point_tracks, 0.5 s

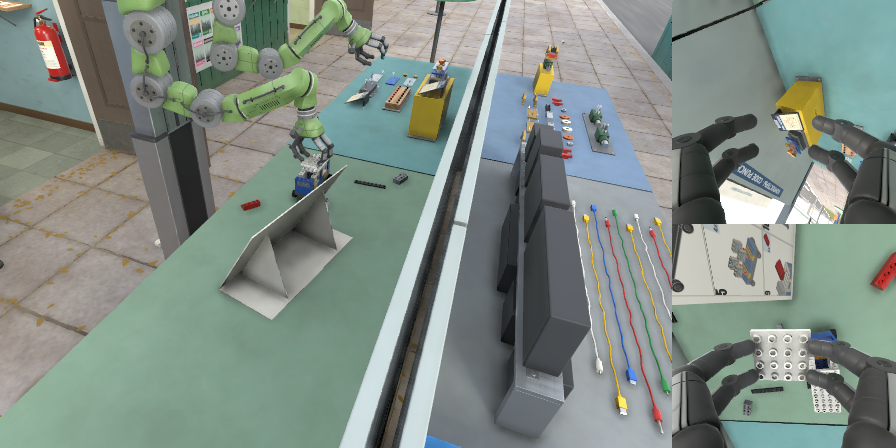R -76 -211 1381, 9 83 55, -86 -21 46, 52, tips 18 -37 137, 18 32 133, -18 32 133, -18 -37 136. L 170 -668 1670, 70 47 54, -63 5 77, 56, tips 19 36 137, 18 -36 137, -18 -36 137, -18 36 137. Base. Camera 880, 5 -79 -61
0: (307.4, 124.9, 1.315)
1: (321.4, 161.0, 1.364)
2: (303.1, 158.1, 1.398)
3: (0.018, -0.037, 0.137)
4: (0.018, 0.032, 0.133)
5: (-0.018, 0.032, 0.133)
6: (-0.018, -0.037, 0.136)
10: (357.2, 35.6, 1.605)
11: (370.6, 60.2, 1.699)
12: (384.1, 53.3, 1.640)
13: (0.019, 0.036, 0.137)
14: (0.018, -0.036, 0.137)
15: (-0.018, -0.036, 0.137)
16: (-0.018, 0.036, 0.137)
base: (0.000, 0.000, 0.000)

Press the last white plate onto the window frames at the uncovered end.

0: (304.9, 135.8, 1.416)
1: (313.2, 168.4, 1.480)
2: (298.5, 165.3, 1.496)
3: (0.018, -0.022, 0.132)
4: (0.018, 0.013, 0.126)
5: (-0.018, 0.013, 0.126)
6: (-0.018, -0.015, 0.129)
10: (357.2, 35.6, 1.606)
11: (370.6, 60.2, 1.700)
12: (384.1, 53.3, 1.641)
